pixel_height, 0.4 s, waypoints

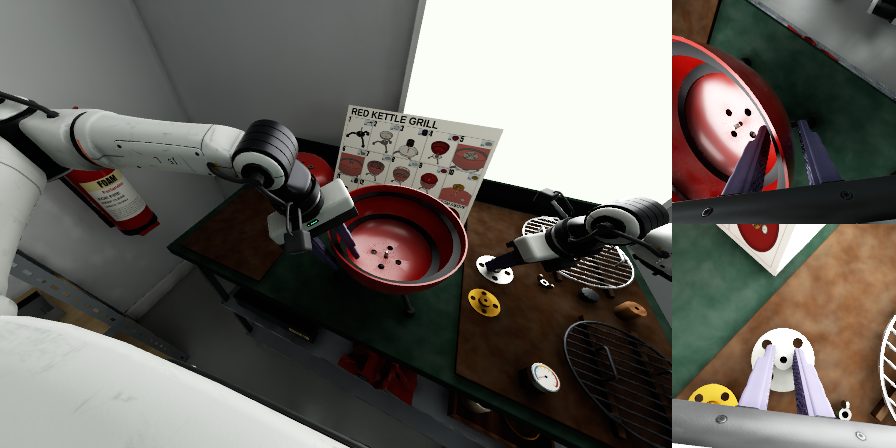R 404 474 318, -6 94 34, 99 0 16, 23. L 15 369 267, 36 92 12, -89 38 -26, 37. Base. Camera 502, 0 72 70, 100 0 0

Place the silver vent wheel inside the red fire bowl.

R496264029500500500489 L325231207499494498500 B500500500
